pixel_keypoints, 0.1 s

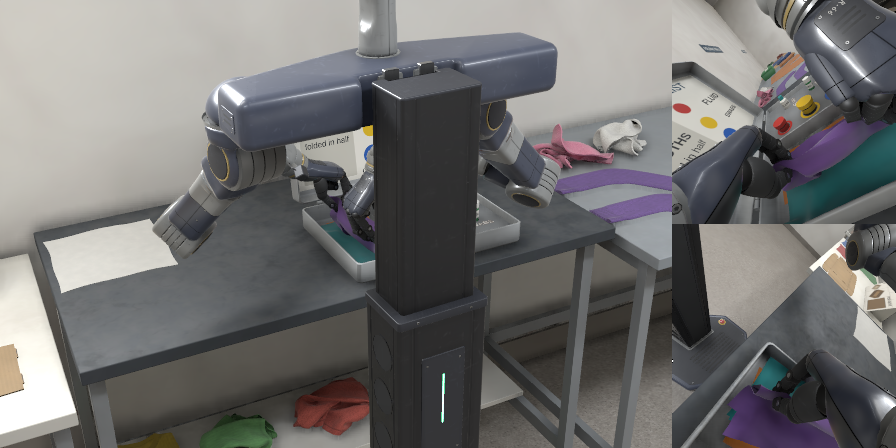R 80 26 1846, 25 81 54, -85 45 -28, 0, tips 16 37 125, 24 49 125, 8 49 127, -10 43 56, -22 42 51. L 3 -39 1970, 25 81 53, -85 45 -28, 0, tips 15 -45 122, 24 -56 125, 6 -58 123, -11 -43 56, -22 -42 51. Base. Camera 924, -3 -89 -45

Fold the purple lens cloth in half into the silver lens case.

R527439500545506500535514499t502523491i497490495m496488493r500500500l500500500 L490398500498471499508463500t501488495i498509497m500503499r500500500l501500500 B500500500
